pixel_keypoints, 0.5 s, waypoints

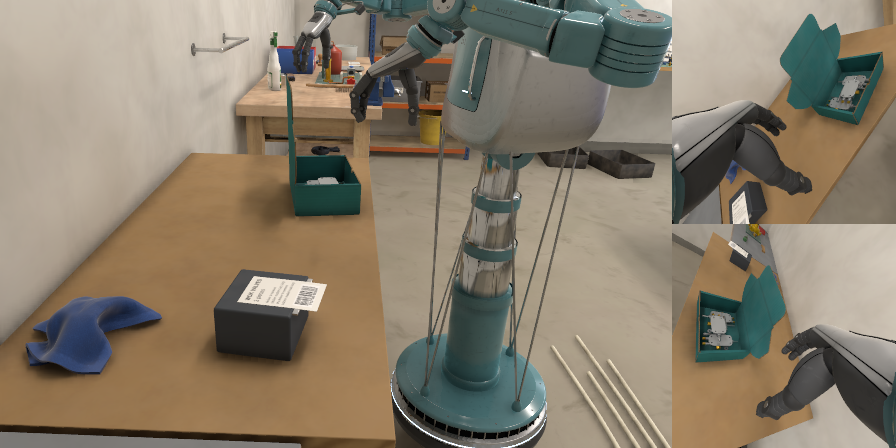R -58 -431 1469, -3 92 40, -62 30 -73, 83, tips 15 -2 124, 22 96 125, 4 96 125. L 95 -202 1012, -3 92 39, 95 15 -28, 83, tips 15 2 124, 21 -96 126, 4 -96 125. Base. Camera 1331, 2 -92 -40

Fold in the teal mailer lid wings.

R469200502484270487457272501t500511501i499493501m500496500 L522244505545342526496338511t500493500i500505500m500507500 B500500500
